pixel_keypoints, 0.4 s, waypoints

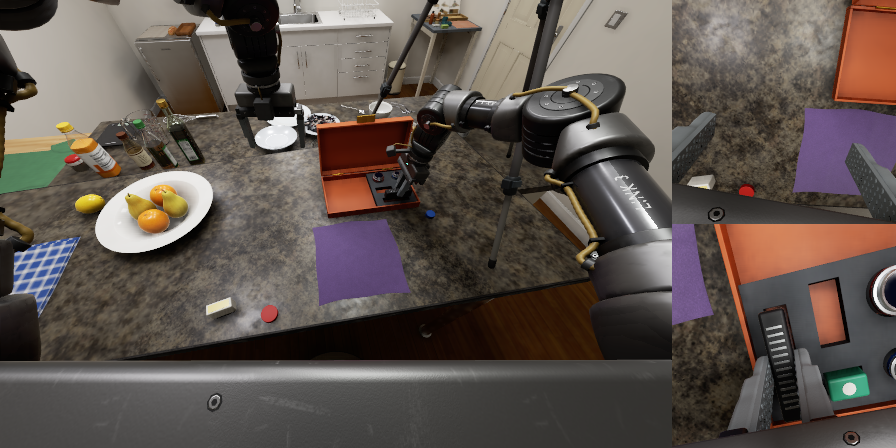R 213 -114 749, -20 60 77, -16 -80 58, 19. L -141 -198 539, 0 59 81, 100 0 0, 110. Base. Head 0 54. Camera 602, 0 -59 -81

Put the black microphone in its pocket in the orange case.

R578409513562455519560449504 L428296500 B500500500
